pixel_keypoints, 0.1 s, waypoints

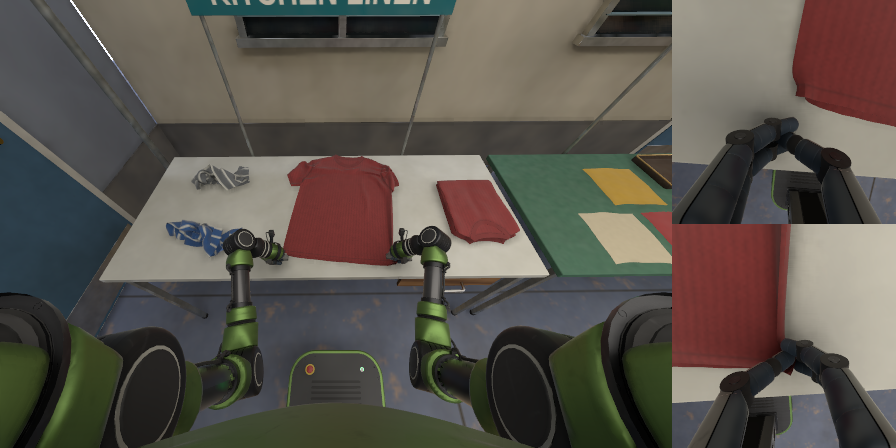R 237 139 906, -1 39 92, 100 -1 1, 0, tips 0 3 143, 12 5 148, -12 17 144. L -229 146 901, 0 39 92, 100 -2 1, 0, tips 0 -4 140, 12 6 143, -12 5 143. Base. Head 0 55. Camera 1632, 0 -57 -82

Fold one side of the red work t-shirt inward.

R566541493555554494560554494t500510494i500483492m500498499 L435544493445556494440556494t500510503i500489505m500490505 B499500500 E500499
